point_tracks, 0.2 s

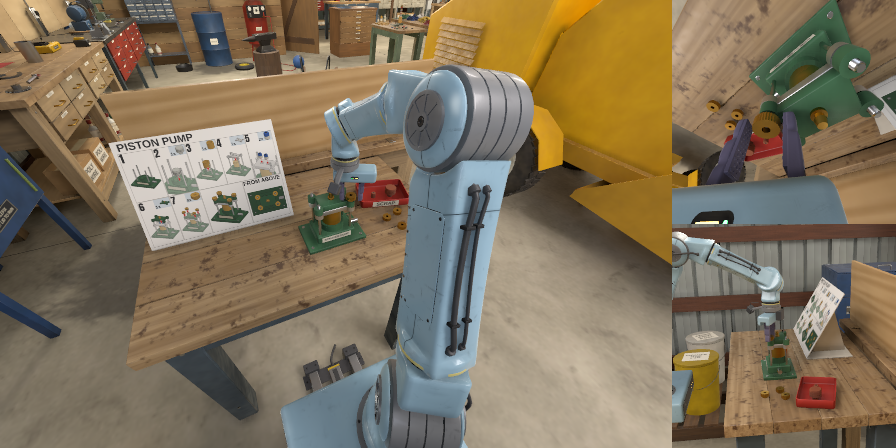R 22 -77 694, 0 72 69, -100 -4 5, 37. Base. Camera 573, 0 -73 -69
0: (344.1, 153.4, 0.611)
1: (353.9, 194.5, 0.693)
2: (332.6, 193.8, 0.695)
base: (0.000, 0.000, 0.000)

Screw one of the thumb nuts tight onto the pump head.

0: (344.8, 155.1, 0.605)
1: (353.4, 193.4, 0.696)
2: (333.8, 198.5, 0.680)
